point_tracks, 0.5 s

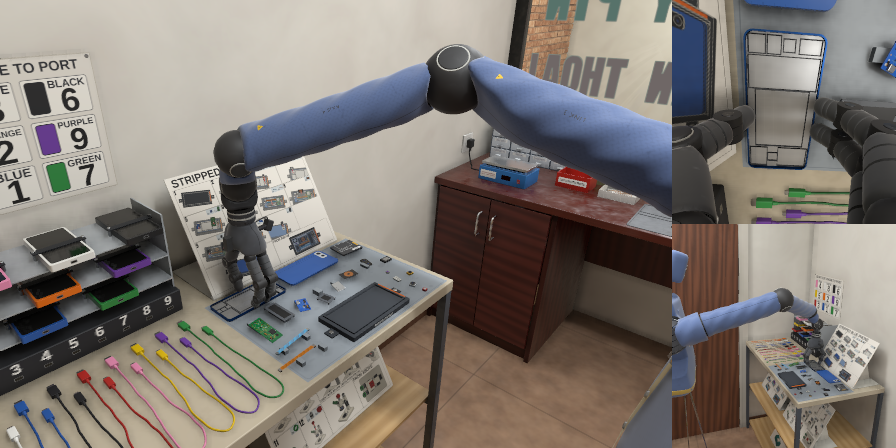R -202 154 1106, 1 91 42, 73 28 -62, 61, tips 0 -43 177, 15 41 178, -15 40 178. Base. Camera 636, -1 -91 -42
0: (243.5, 243.1, 1.056)
1: (237.9, 282.9, 1.131)
2: (259.3, 295.5, 1.081)
3: (0.000, -0.043, 0.177)
4: (0.015, 0.041, 0.178)
5: (-0.015, 0.040, 0.178)
base: (0.000, 0.000, 0.000)

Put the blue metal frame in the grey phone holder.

0: (243.8, 244.8, 1.057)
1: (238.2, 284.5, 1.132)
2: (259.5, 297.1, 1.082)
4: (0.015, 0.040, 0.179)
5: (-0.015, 0.040, 0.179)
